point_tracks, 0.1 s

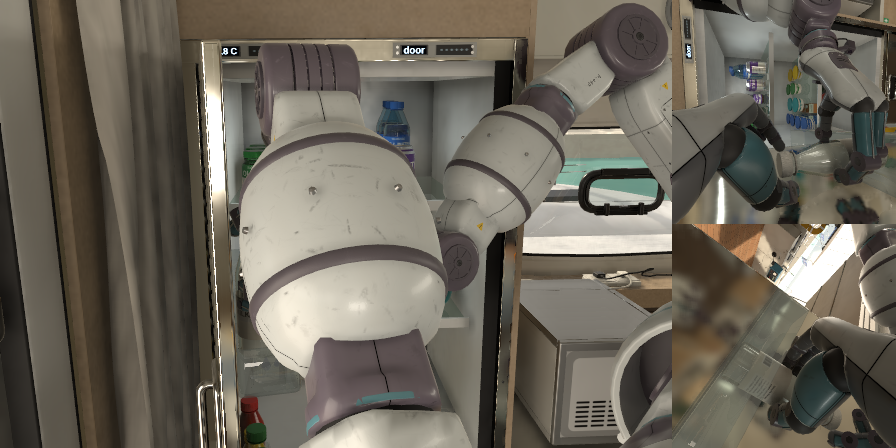R -95 83 770, -98 -6 18, -19 22 -96, 48, tips 22 24 153, 31 92 154, 6 93 154. L -97 -7 746, -64 54 54, -52 22 -83, 31, tips 21 -23 153, 22 -93 155, 9 -55 91. Camera 498, -1 -98 -22
0: (353.0, 294.7, 0.748)
1: (268.7, 279.1, 0.803)
2: (252.2, 296.5, 0.737)
3: (0.022, 0.024, 0.153)
4: (0.031, 0.092, 0.154)
5: (0.006, 0.093, 0.154)
10: (317.8, 159.7, 0.681)
11: (244.3, 221.7, 0.725)
12: (269.6, 213.2, 0.767)
13: (0.021, -0.023, 0.153)
14: (0.022, -0.093, 0.155)
15: (0.009, -0.055, 0.091)

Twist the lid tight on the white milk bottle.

0: (353.0, 294.8, 0.748)
1: (266.9, 281.0, 0.796)
2: (254.1, 294.6, 0.745)
3: (0.024, 0.056, 0.145)
4: (0.030, 0.071, 0.149)
5: (0.007, 0.081, 0.151)
10: (321.2, 158.2, 0.686)
11: (245.8, 221.1, 0.724)
12: (268.9, 212.2, 0.768)
14: (0.021, -0.094, 0.154)
15: (0.008, -0.055, 0.093)
